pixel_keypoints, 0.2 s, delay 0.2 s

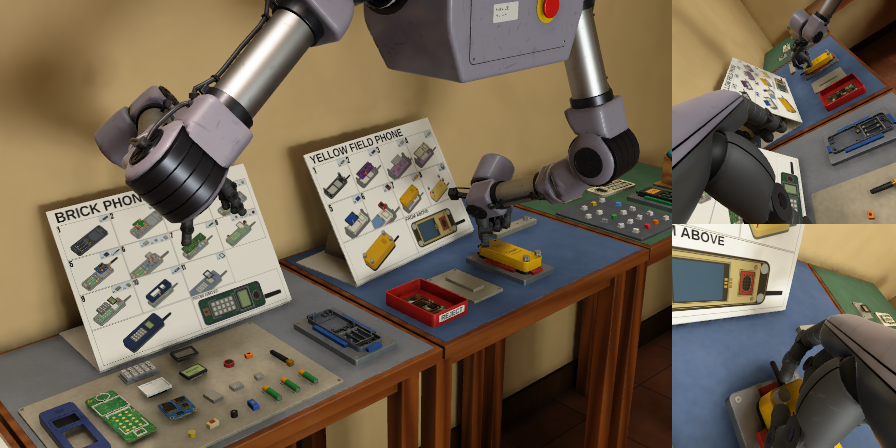R 333 44 1857, 3 93 37, 21 -36 91, 10, tips 15 28 109, 22 64 110, 5 43 71, -11 40 63, -27 38 57. L -208 -1 1395, 16 88 45, -64 45 -63, 96, tips 15 12 123, 26 -105 124, 5 -106 125, -16 -106 122, -40 -102 103. Base. Camera 767, -3 -93 -36

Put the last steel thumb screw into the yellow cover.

R648439496t500501500i500500500m500501503r500500502l500500502 Lt500500500m500500500
